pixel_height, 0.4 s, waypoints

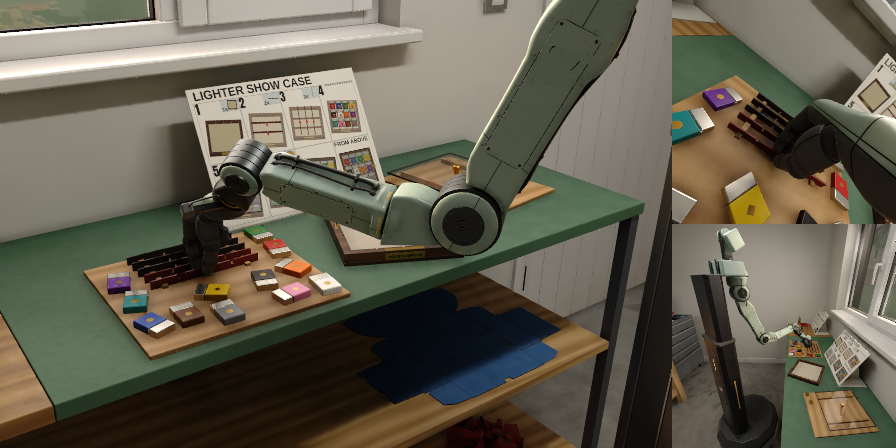R -228 599 1198, -5 100 6, -55 -8 83, 0, tips 19 47 148, 31 65 150, 8 66 149, -14 48 79. Base. Camera 629, 0 40 92, 100 -1 0

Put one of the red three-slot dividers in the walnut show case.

R205258040500499500500t502512496i498493497m499495498r500500495 B500500500
